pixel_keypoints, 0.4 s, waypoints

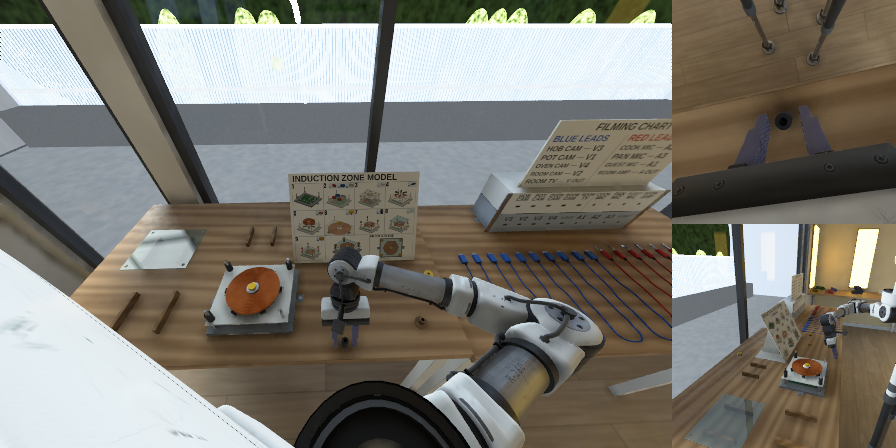R 23 297 571, 1 93 38, -100 2 -3, 36. Base. Camera 629, 0 -73 -68

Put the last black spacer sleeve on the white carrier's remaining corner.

R508616501512671500504672502 B500500500
